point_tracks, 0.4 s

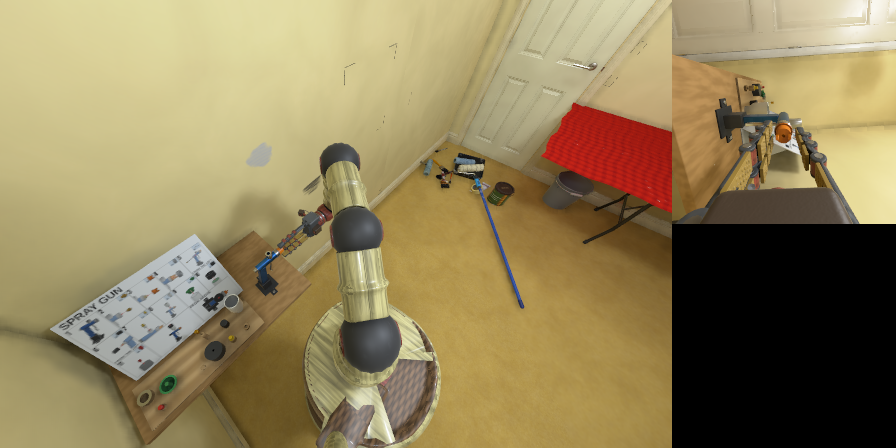R -202 90 936, -67 59 -44, -1 -61 -79, 36. Base. Camera 957, 0 -59 -80
0: (305.5, 227.5, 0.989)
1: (284.3, 249.8, 0.958)
2: (281.7, 242.2, 0.914)
base: (0.000, 0.000, 0.000)

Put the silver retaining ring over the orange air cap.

0: (305.1, 227.8, 0.988)
1: (284.0, 250.1, 0.957)
2: (281.3, 242.5, 0.912)
base: (0.000, 0.000, -0.001)
